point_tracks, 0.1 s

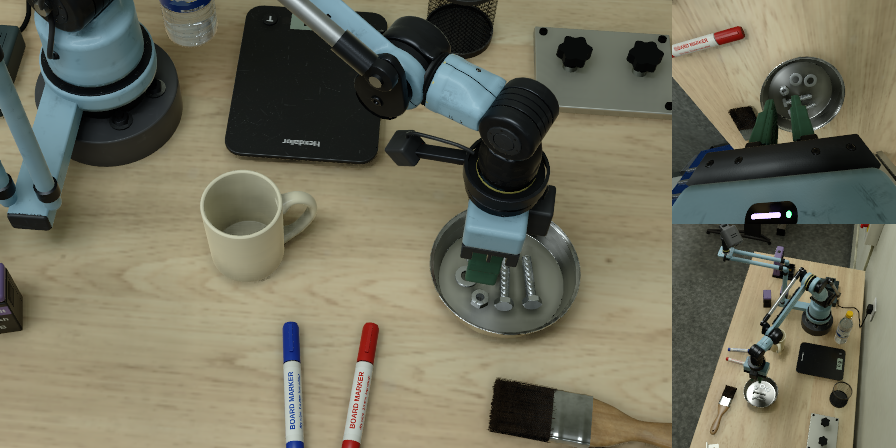R 139 32 966, 0 52 85, 20 -84 51, 22. Camera 1820, 0 -52 -85
0: (500.9, 186.3, 0.863)
1: (480.4, 276.3, 0.955)
2: (486.0, 237.9, 0.977)

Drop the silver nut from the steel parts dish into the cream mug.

0: (503.7, 200.3, 0.886)
1: (483.1, 286.8, 0.977)
2: (489.0, 249.1, 0.999)
